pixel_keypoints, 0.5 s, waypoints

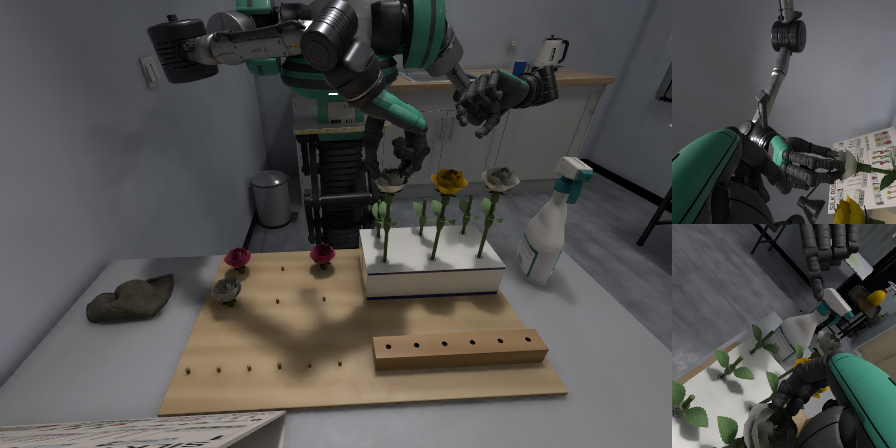R 92 -91 519, 2 84 54, 96 -18 24, 36, tips 15 20 124, 23 71 125, 6 73 125, -10 40 65, -21 39 59. L 247 -177 564, -44 81 -40, 84 52 14, 10, tips 15 -29 124, 15 -65 125, 6 -43 74, -10 -40 66, -22 -39 59. Base. Camera 1272, -3 -84 -54

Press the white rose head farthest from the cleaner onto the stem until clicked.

R559315512543429514564424507t500506499i500497499m500495499r500501497l501500497 L650291500640359499629347501t500500500i500500500m500500500r500500500l501500499 B500500500
